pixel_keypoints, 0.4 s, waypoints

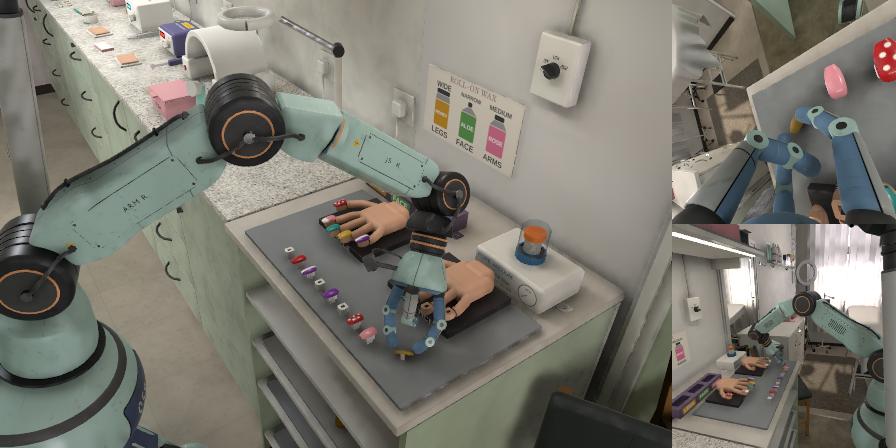R 114 194 925, -23 97 -1, 32 9 94, 34, tips 0 28 102, 21 12 149, -19 11 147. Base. Camera 1619, -1 -82 -58

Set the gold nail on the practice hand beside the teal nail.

R584568500565677497571672502t500500500i503502499m497502499 B500500500
